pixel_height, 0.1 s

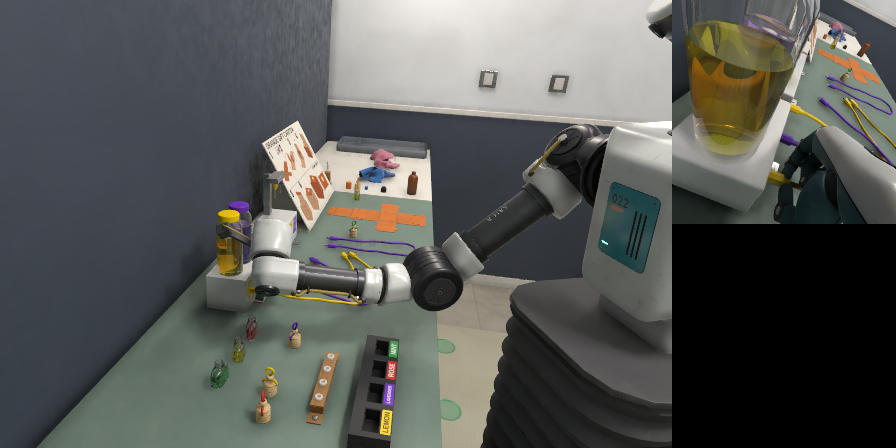R -135 544 921, -24 97 7, 25 -1 97, 0, tips 15 38 106, 19 54 108, 7 45 63, -10 43 56, -22 42 51. Base. Camera 573, 2 37 93, 100 -5 0

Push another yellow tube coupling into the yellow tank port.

R258294031500499501500t505513493i503486492m500500501r500499500l501500500 B500500500
